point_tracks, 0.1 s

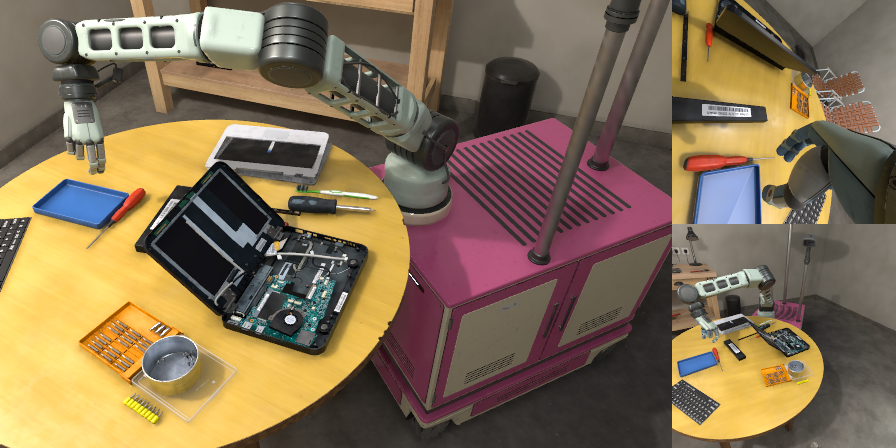R -471 -125 1082, -25 69 68, 43 71 -56, 38, tips 13 14 104, 20 65 105, 5 65 105, -8 34 56, -18 33 50. Camera 1523, 0 -75 -66
0: (89.6, 107.4, 1.001)
1: (90.1, 149.2, 1.099)
2: (95.6, 168.5, 1.066)
3: (0.013, 0.014, 0.104)
4: (0.020, 0.065, 0.105)
5: (0.005, 0.065, 0.105)
6: (-0.008, 0.034, 0.056)
7: (-0.018, 0.033, 0.050)

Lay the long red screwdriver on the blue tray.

0: (97.4, 113.1, 1.019)
1: (96.1, 153.6, 1.116)
2: (106.6, 172.1, 1.088)
4: (0.020, 0.064, 0.105)
6: (-0.008, 0.034, 0.055)
7: (-0.017, 0.033, 0.050)
